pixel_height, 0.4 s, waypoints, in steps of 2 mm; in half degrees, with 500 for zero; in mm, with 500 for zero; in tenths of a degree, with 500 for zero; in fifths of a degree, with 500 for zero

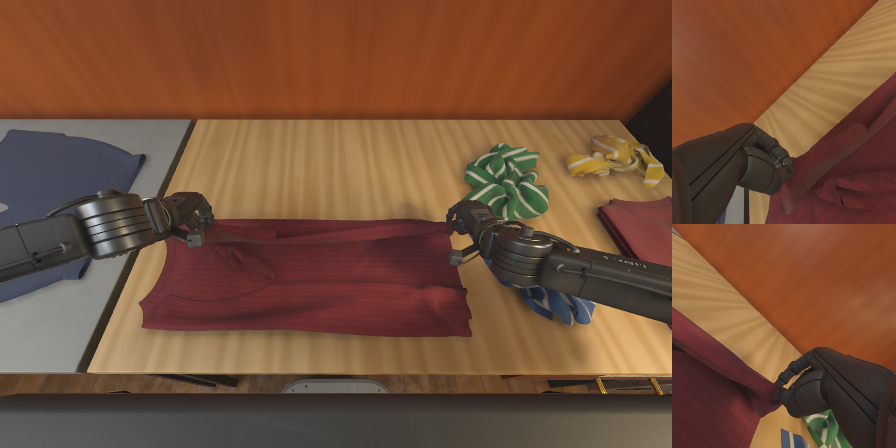R 257 512 339, 0 95 31, -4 -31 95, 0, tips 14 41 101, 19 51 106, 1 46 104, -11 42 102, -23 44 92. L -255 458 301, 0 100 8, -3 8 -100, 0, tips 15 -40 102, 18 -51 106, 5 -47 104, -11 -43 102, -24 -44 92. Base. Head 0 56. Camera 1371, 0 83 56, 100 0 0

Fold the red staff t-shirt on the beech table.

R450238417505499500500t505531477i497474487m503491495r500500500l500500500 L208256432500502500500t504469477i499525488m500509495r500500500
